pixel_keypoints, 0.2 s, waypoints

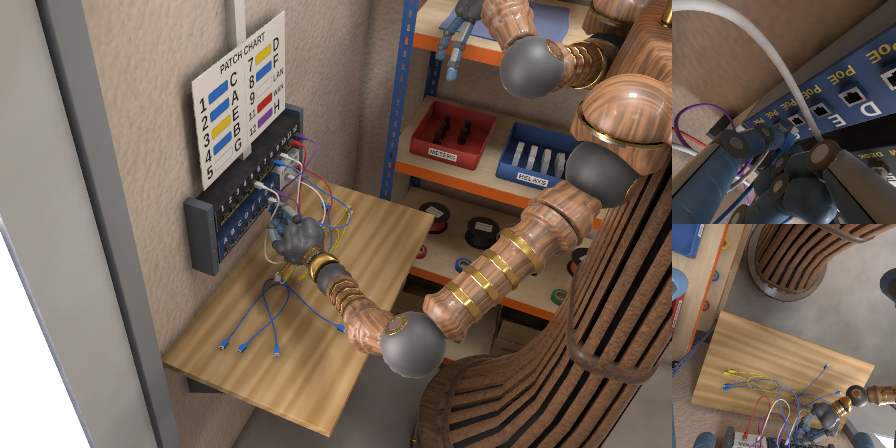R 348 -379 1455, 8 86 50, -71 40 -58, 195, tips 0 -118 175, 118 0 175, 0 125 171, -125 0 171. L -154 -31 1593, -54 -57 62, -84 33 -42, 0, tips 0 -21 147, 13 0 181, 0 25 104, -13 0 181. Base. Camera 1254, 5 -75 -66

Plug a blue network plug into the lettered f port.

R647181500t500499500i500500500m500500500r500500500 L461522500434483500441479500t500495494i484499491m500501507r515500491
